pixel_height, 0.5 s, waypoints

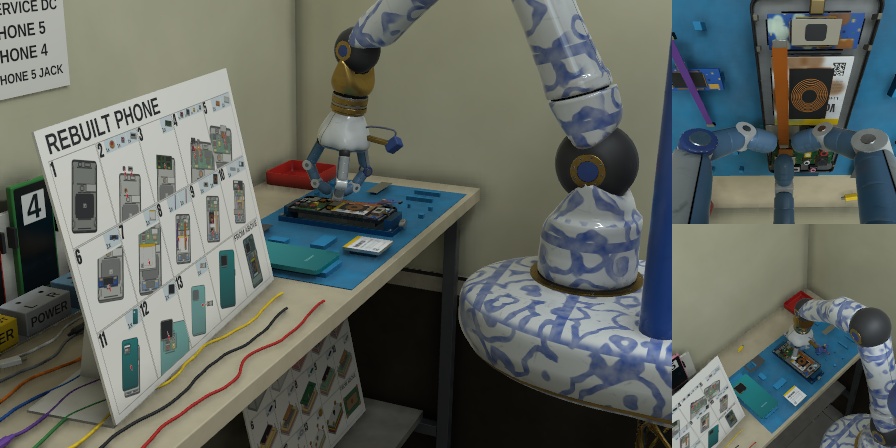R -1 438 1505, -14 99 6, -82 -8 -57, 16, tips 0 -16 132, 14 8 132, -14 8 133. Base. Camera 477, 0 31 95, 100 0 0

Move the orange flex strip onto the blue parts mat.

R334200032500498500501t500499500i500500500m500500500 B500500500
